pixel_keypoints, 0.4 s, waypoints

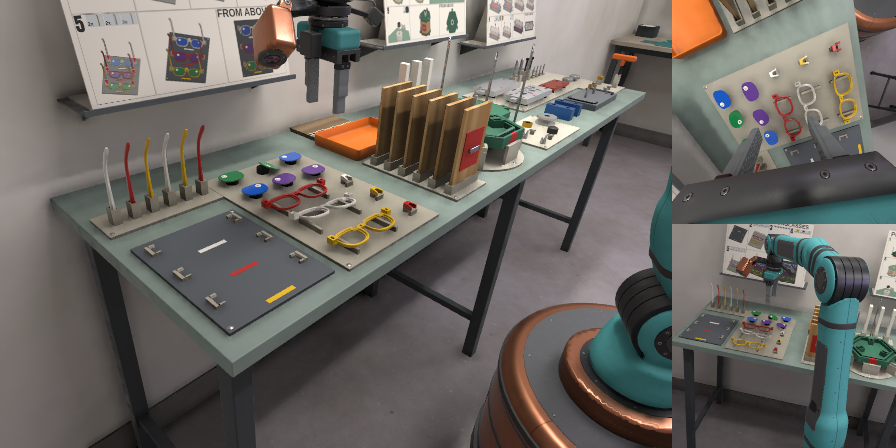R -19 -213 799, -5 86 51, 63 43 -65, 64. Camera 1173, 6 -86 -51

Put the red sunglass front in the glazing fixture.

R485299558466388547499408559
